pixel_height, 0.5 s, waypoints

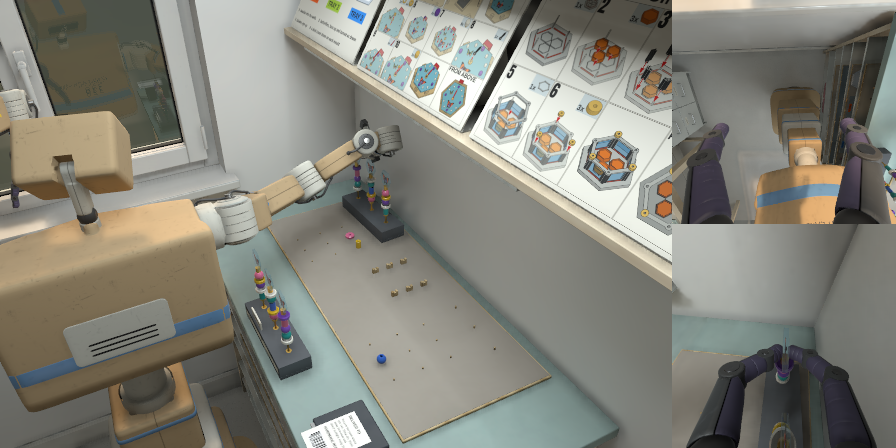R 25 797 1565, -38 57 73, 88 -1 47, 1, tips 0 -7 145, 0 10 146. L -760 680 1201, 0 100 0, 91 0 42, 126, tips 0 75 146, 0 -74 147. Base. Camera 1001, -3 56 83, 100 5 0

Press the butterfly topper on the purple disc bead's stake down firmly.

R356155206491500503499t500513494i500483492 L046194321500500500500 B500500500
